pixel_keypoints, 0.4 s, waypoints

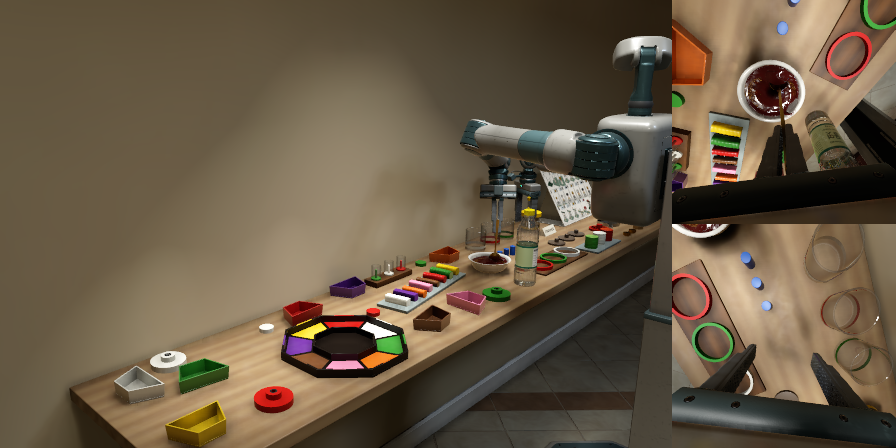R 780 -10 2507, 1 97 25, -24 -24 94, 94. L 593 21 2236, -5 99 -10, 98 3 -21, 6. Base. Camera 764, -1 -97 -26

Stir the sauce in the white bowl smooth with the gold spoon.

R688453499694500499679490499 L646464478647513479643513478 B500500500
